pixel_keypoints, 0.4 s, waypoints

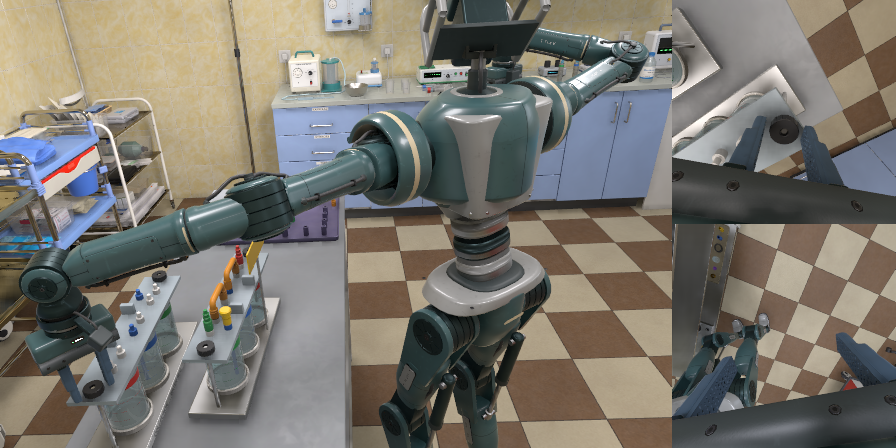R 472 -333 1434, 5 89 46, 83 -29 47, 110. L -385 254 783, 5 88 47, -73 35 -59, 40. Base. Camera 731, -5 -89 -46

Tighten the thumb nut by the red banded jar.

R665264500 L235652503238756503277726502 B500500500
